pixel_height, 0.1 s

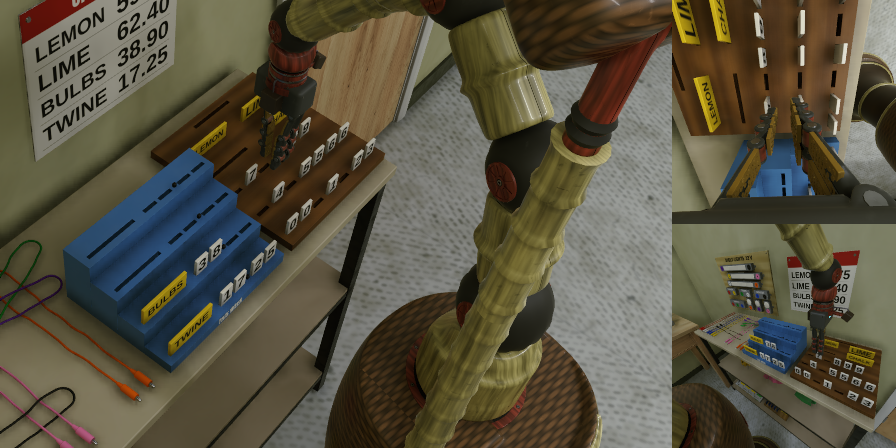R 88 1190 1152, -1 100 -1, 82 1 -57, 18. Camera 1302, 13 76 64, 99 -17 0

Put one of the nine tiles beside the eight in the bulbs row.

R283135098501500500500
